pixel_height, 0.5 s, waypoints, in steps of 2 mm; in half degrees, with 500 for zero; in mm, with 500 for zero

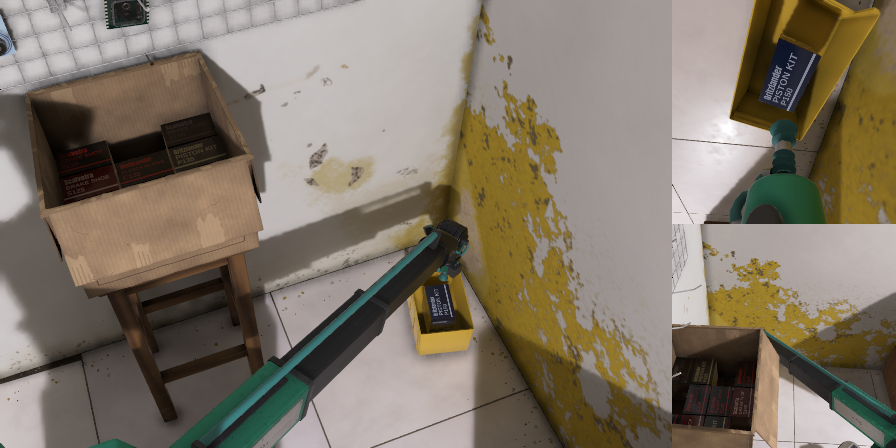R 271 1781 1158, -1 100 0, 75 1 66, 40. Camera 2026, -1 80 60, 100 1 0

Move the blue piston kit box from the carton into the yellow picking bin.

R443272135
